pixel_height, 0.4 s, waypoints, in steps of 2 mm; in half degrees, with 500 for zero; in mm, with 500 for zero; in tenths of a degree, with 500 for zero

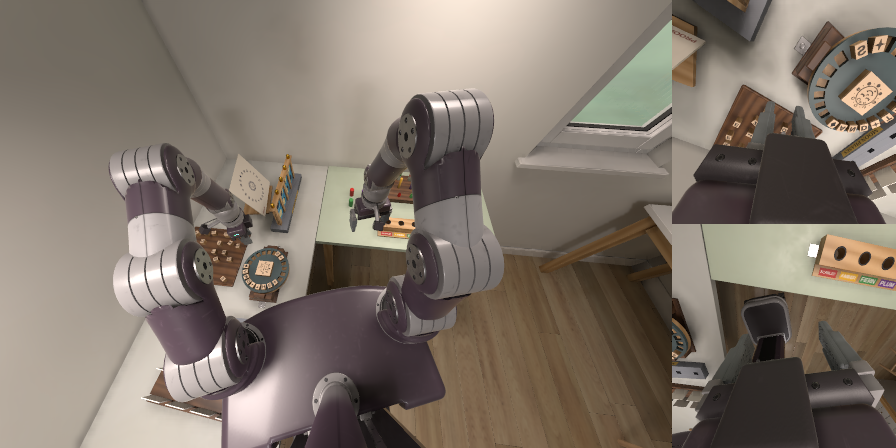R 107 636 384, 0 100 0, 97 0 23, 94. L -326 729 381, 1 100 0, 29 0 -96, 27. Base. Camera 1645, 0 86 51, 100 0 0

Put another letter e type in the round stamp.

R367223504 L231232448500427501500 B500500500
